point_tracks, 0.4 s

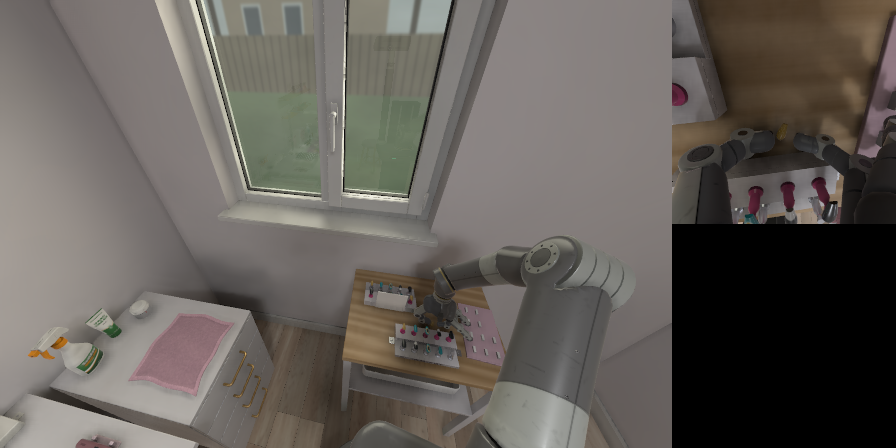R 395 405 909, 8 80 59, 94 13 -30, 22, tips 0 -24 158, 30 124 157, 0 22 160, -30 124 157. Base. Camera 891, 0 -79 -62
0: (438.1, 305.4, 0.838)
1: (426.9, 321.3, 0.916)
2: (438.0, 324.1, 0.903)
3: (0.000, -0.024, 0.158)
4: (0.030, 0.124, 0.157)
5: (0.000, 0.022, 0.160)
6: (-0.030, 0.124, 0.157)
base: (0.000, 0.000, 0.000)

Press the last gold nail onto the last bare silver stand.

0: (436.9, 307.5, 0.845)
1: (427.2, 323.4, 0.921)
2: (435.6, 325.5, 0.912)
3: (0.000, -0.020, 0.158)
5: (0.000, 0.014, 0.160)
